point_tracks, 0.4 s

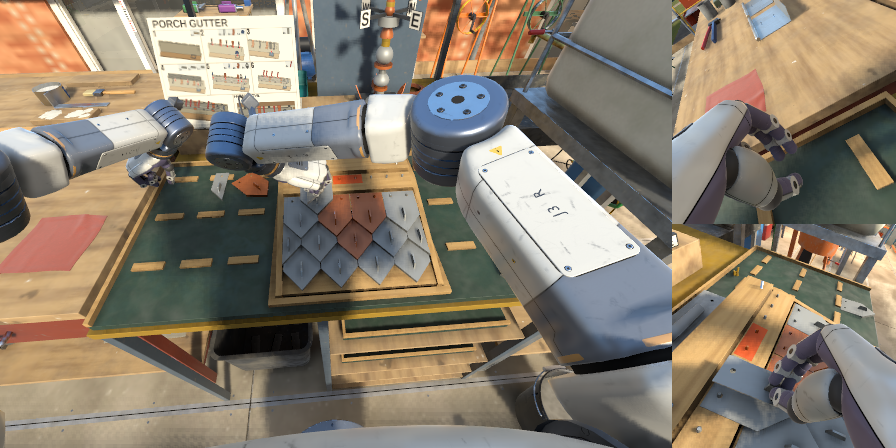R -53 -94 614, 4 30 95, 99 -10 -1, 0, tips 15 40 124, 23 54 125, 6 54 125, -10 43 56, -22 42 51. L -460 -117 718, -6 49 87, 100 -3 9, 20, tips 15 -29 124, 24 -64 125, 6 -64 125, -10 -40 66, -21 -39 60. Base. Camera 558, 0 -65 -76
0: (303.6, 152.7, 0.499)
1: (307.2, 182.2, 0.614)
2: (316.0, 181.3, 0.614)
3: (0.015, 0.040, 0.124)
4: (0.023, 0.054, 0.125)
5: (0.006, 0.054, 0.125)
6: (-0.010, 0.043, 0.056)
7: (-0.022, 0.042, 0.051)
10: (135.9, 145.4, 0.614)
11: (169.8, 178.9, 0.719)
12: (153.9, 179.1, 0.716)
13: (0.015, -0.029, 0.124)
14: (0.024, -0.064, 0.125)
15: (0.006, -0.064, 0.125)
16: (-0.010, -0.040, 0.066)
17: (-0.021, -0.039, 0.060)
base: (0.000, 0.000, 0.000)

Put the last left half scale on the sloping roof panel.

0: (272.7, 163.7, 0.514)
1: (281.9, 189.5, 0.629)
2: (290.4, 188.6, 0.629)
3: (0.017, 0.056, 0.118)
4: (0.022, 0.048, 0.122)
5: (0.006, 0.048, 0.122)
7: (-0.021, 0.042, 0.051)
10: (135.9, 145.5, 0.614)
11: (170.0, 178.9, 0.720)
12: (153.8, 179.2, 0.716)
17: (-0.021, -0.039, 0.059)
